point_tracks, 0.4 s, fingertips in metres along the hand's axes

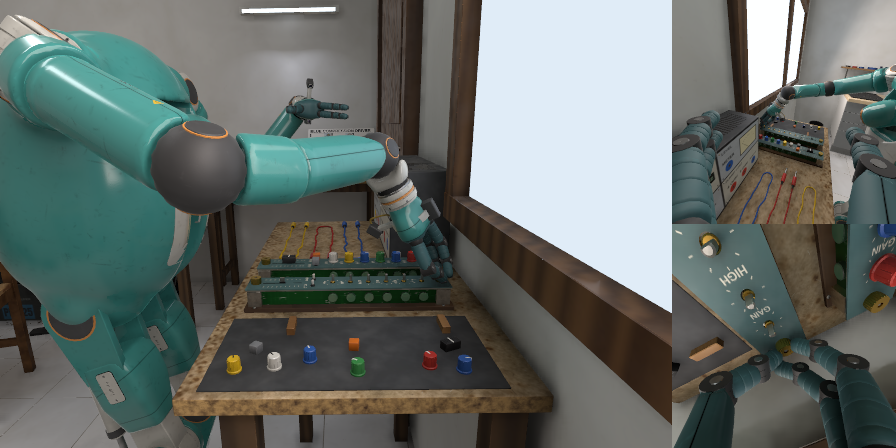R 183 83 696, 52 81 27, 33 -48 81, 0, tips 0 -10 143, 12 14 146, -12 -4 141. L -48 -297 1061, 28 30 -91, -96 4 -28, 126, tips 0 75 145, 12 -74 147, -12 -74 147. Base. Camera 314, -2 -97 -25
0: (408.4, 214.4, 0.663)
1: (440.3, 274.7, 0.687)
2: (441.6, 268.0, 0.704)
3 thumb: (0.000, -0.010, 0.143)
4 index: (0.012, 0.014, 0.146)
5 middle: (-0.012, -0.004, 0.141)
10: (306.8, 108.0, 1.171)
11: (289.1, 108.9, 1.041)
12: (343.1, 110.9, 1.082)
13 thumb: (0.000, 0.075, 0.145)
14 index: (0.012, -0.074, 0.147)
15 middle: (-0.012, -0.074, 0.147)
base: (0.000, 0.000, 0.000)

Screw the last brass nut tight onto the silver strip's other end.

0: (404.5, 214.3, 0.684)
1: (435.7, 276.8, 0.692)
2: (440.6, 270.6, 0.706)
3 thumb: (0.000, 0.008, 0.133)
4 index: (0.012, -0.006, 0.137)
5 middle: (-0.012, -0.011, 0.137)
10: (306.8, 108.0, 1.171)
11: (289.1, 108.9, 1.041)
12: (343.2, 110.9, 1.082)
